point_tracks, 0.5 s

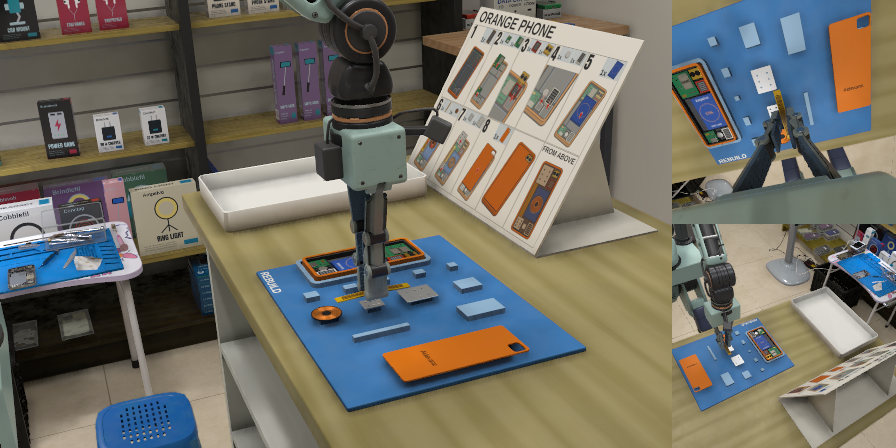R 41 61 972, 7 93 36, 33 32 -89, 10. Camera 467, -7 -93 -36
0: (364.8, 176.3, 0.928)
1: (366.2, 272.2, 0.985)
2: (376.0, 282.3, 0.958)

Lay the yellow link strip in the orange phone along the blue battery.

0: (349.1, 146.0, 1.031)
1: (351.0, 234.6, 1.087)
2: (358.9, 242.2, 1.063)
